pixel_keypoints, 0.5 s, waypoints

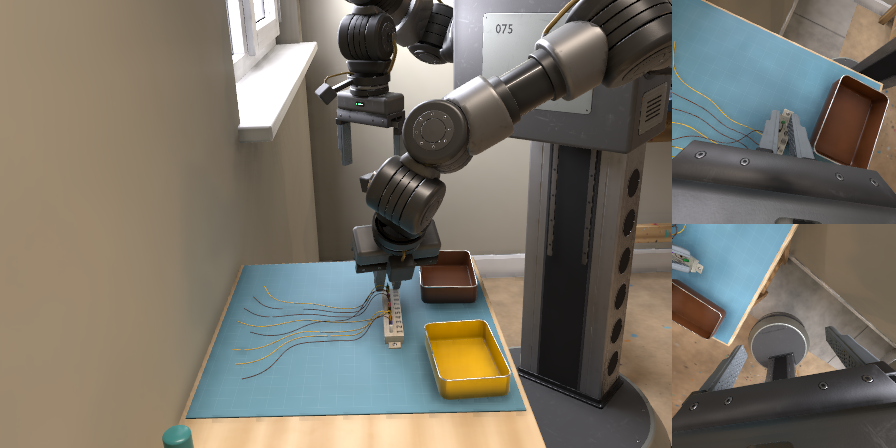R 62 -103 1067, 6 92 38, -72 -23 66, 110. L 75 83 913, -4 57 82, 99 -11 12, 14. Camera 1265, -6 -92 -38

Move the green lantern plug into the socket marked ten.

R532304500565418500508400500 L561471467571542472531550469
